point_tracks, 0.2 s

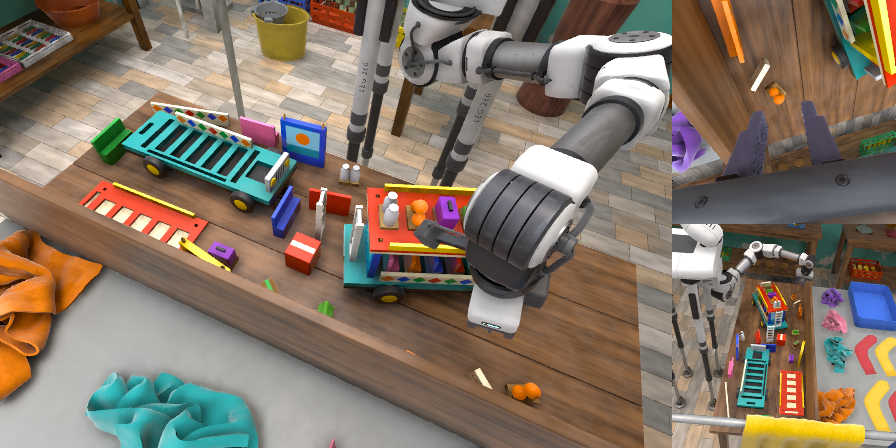R 205 110 485, 26 51 82, 37 -84 40, 32. Base. Camera 721, 6 -57 -82
0: (501.8, 269.3, 0.387)
1: (488.2, 325.8, 0.474)
2: (496.0, 288.5, 0.495)
base: (0.000, 0.000, 0.000)

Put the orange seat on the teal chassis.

0: (506.1, 275.6, 0.382)
1: (491.3, 326.0, 0.474)
2: (492.4, 286.6, 0.496)
